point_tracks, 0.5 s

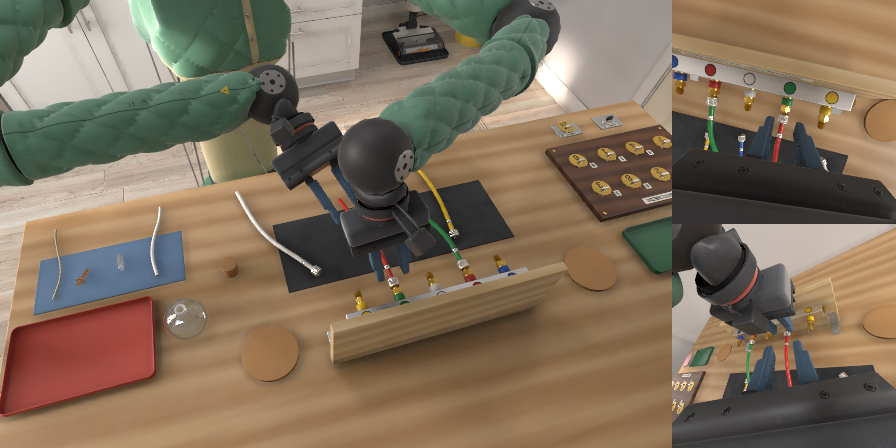R 16 -22 646, 56 83 0, -83 56 -2, 26. L 84 66 644, 18 70 69, -95 30 -5, 28. Camera 675, 1 -59 -81
0: (301.4, 142.4, 0.646)
1: (358.4, 199.9, 0.646)
2: (333.0, 216.9, 0.645)
10: (382.3, 209.6, 0.561)
11: (375.3, 272.0, 0.643)
12: (405.6, 262.3, 0.646)

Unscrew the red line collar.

0: (355.2, 155.5, 0.674)
1: (388.9, 224.8, 0.682)
2: (361.7, 232.7, 0.675)
10: (382.8, 209.6, 0.561)
11: (375.7, 272.1, 0.643)
12: (406.0, 262.4, 0.645)
